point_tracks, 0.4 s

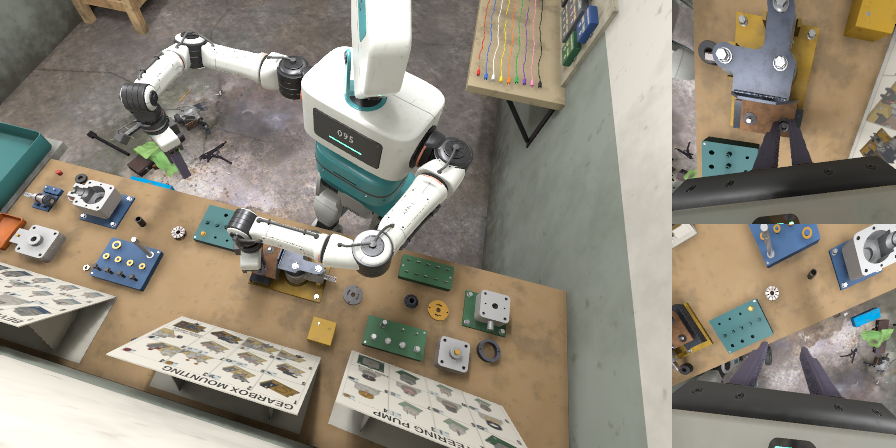R -451 -166 1073, -2 47 88, -66 -67 34, 60. L -218 124 1081, -2 47 88, 5 88 -47, 16. Base. Camera 1090, 2 -47 -88
0: (162.2, 137.4, 0.967)
1: (185.8, 174.0, 1.060)
2: (171.2, 156.9, 1.087)
10: (252.9, 248.8, 0.976)
11: (259.7, 271.7, 1.073)
12: (260.3, 260.1, 1.090)
base: (0.000, 0.000, 0.000)

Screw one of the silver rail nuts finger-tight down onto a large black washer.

0: (162.3, 137.3, 0.968)
1: (185.9, 173.9, 1.060)
2: (171.4, 156.9, 1.087)
10: (253.1, 248.5, 0.976)
11: (259.9, 273.9, 1.069)
12: (260.6, 257.5, 1.094)
